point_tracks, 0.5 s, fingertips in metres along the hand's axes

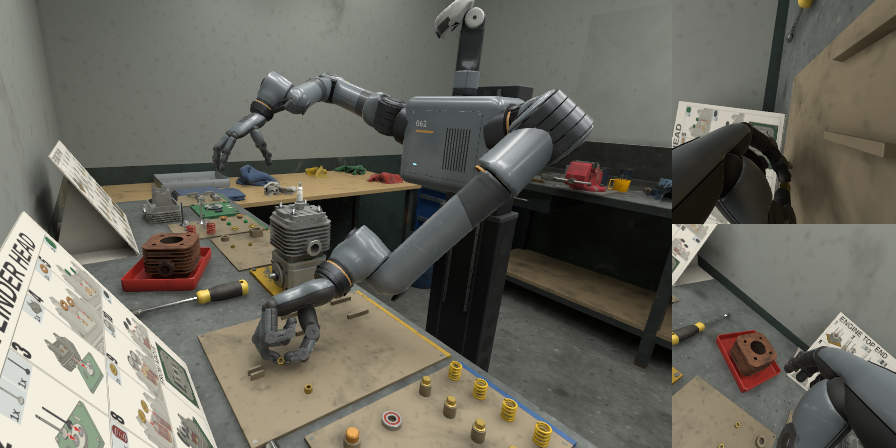R -243 -160 987, -2 95 31, -83 16 -53, 96, tips 17 -21 118, 30 113 120, 6 114 121, -19 114 117. L -84 208 551, -12 90 -41, 97 18 13, 0, tips 17 -34 107, 25 -54 109, 6 -44 68, -13 -42 60. Base. Camera 379, 4 -95 -29
0: (241.5, 116.7, 0.950)
1: (264.5, 161.8, 1.018)
2: (222.8, 165.0, 0.956)
3 thumb: (0.017, -0.021, 0.118)
4 index: (0.030, 0.113, 0.120)
5 middle: (0.006, 0.114, 0.121)
6 ring: (-0.019, 0.114, 0.117)
10: (291.8, 284.4, 0.601)
11: (285.3, 363.4, 0.552)
12: (272.0, 361.6, 0.550)
13 thumb: (0.017, -0.034, 0.107)
14 index: (0.025, -0.054, 0.109)
15 middle: (0.006, -0.044, 0.068)
16 ring: (-0.013, -0.042, 0.060)
base: (0.000, 0.000, 0.000)

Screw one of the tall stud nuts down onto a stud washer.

0: (241.4, 116.7, 0.950)
1: (264.4, 161.8, 1.018)
2: (222.7, 165.0, 0.956)
3 thumb: (0.017, -0.020, 0.118)
5 middle: (0.006, 0.115, 0.121)
6 ring: (-0.018, 0.114, 0.117)
10: (292.7, 288.1, 0.609)
11: (284.9, 365.8, 0.552)
12: (271.7, 363.6, 0.550)
13 thumb: (0.017, -0.037, 0.106)
14 index: (0.025, -0.052, 0.108)
16 ring: (-0.014, -0.042, 0.060)
